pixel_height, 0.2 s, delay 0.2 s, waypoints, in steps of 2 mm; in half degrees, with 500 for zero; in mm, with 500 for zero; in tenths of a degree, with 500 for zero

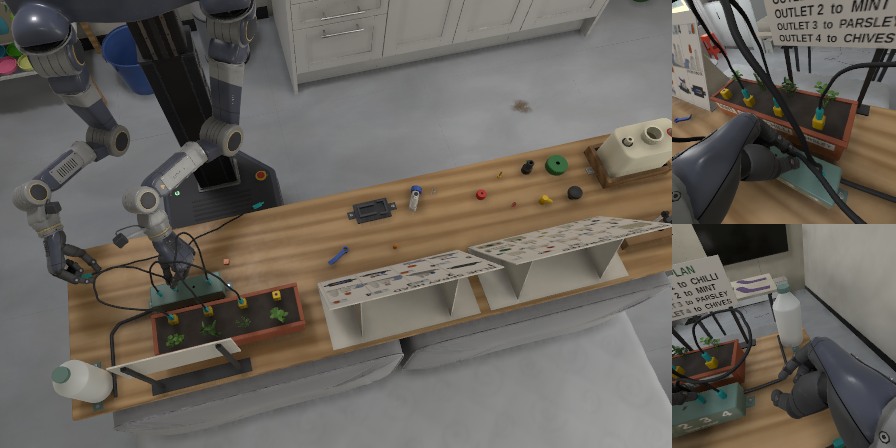R -610 1245 428, 68 70 -19, -27 0 -96, 7, tips 15 32 124, 16 63 126, 7 44 74, -10 40 66, -21 39 60. L -416 1285 425, -23 91 -34, -87 -4 49, 0, tips 23 -40 126, 27 -55 127, 7 -45 63, -10 -43 56, -22 -42 51. Base. Camera 2206, 1 91 42, 100 -1 0

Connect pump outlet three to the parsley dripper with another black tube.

R092273481500499500499t500501500i499499499m500500500r500500500l500500500 L174281457500500499501t493481494i493519493m500500501r501501500l500500501 B500500500
